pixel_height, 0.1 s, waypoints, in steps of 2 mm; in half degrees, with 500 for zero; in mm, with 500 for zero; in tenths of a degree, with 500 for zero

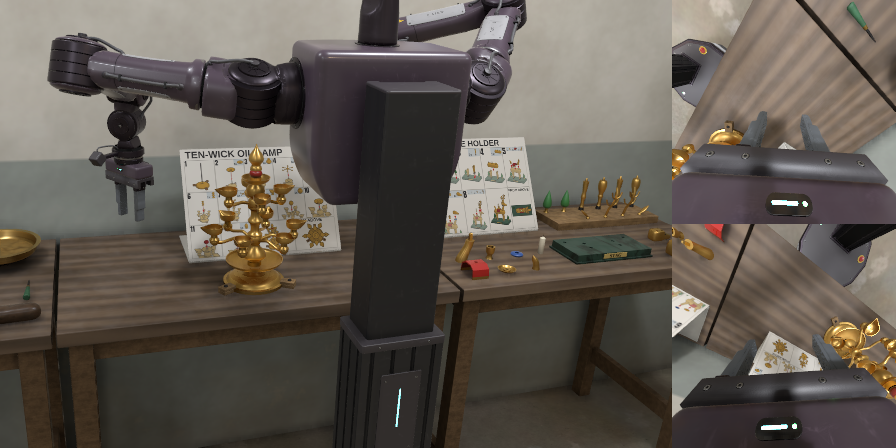R 105 435 1690, 0 100 0, -55 0 -84, 80. L -435 563 1503, 0 100 0, -81 0 59, 48. Base. Camera 1536, 2 35 94, 100 -6 0

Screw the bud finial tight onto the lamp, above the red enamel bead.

done
